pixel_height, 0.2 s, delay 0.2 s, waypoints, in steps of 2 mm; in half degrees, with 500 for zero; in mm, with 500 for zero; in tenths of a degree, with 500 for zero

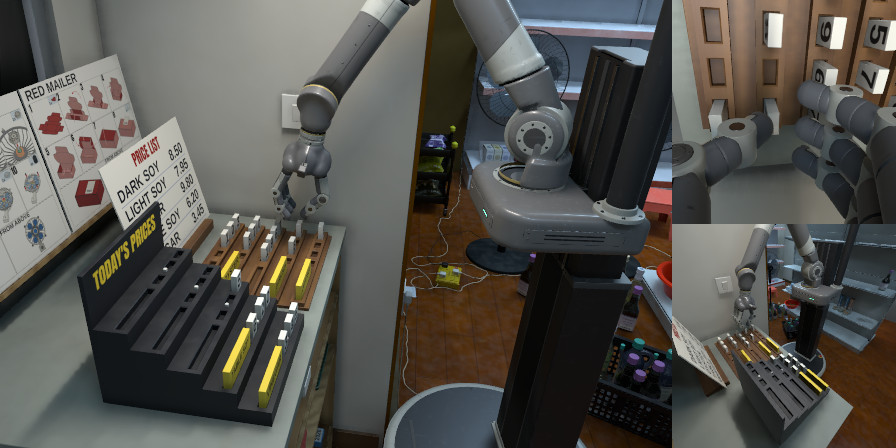R -71 592 1219, -17 98 2, -97 -17 15, 17, tips 0 -21 176, 30 19 178, 0 19 178, -30 19 178. Base. Camera 1541, 2 46 89, 100 -4 0

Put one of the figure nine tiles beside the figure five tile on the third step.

R299208469500499503499t500500500i500499500m500500501r500499500 B500500500
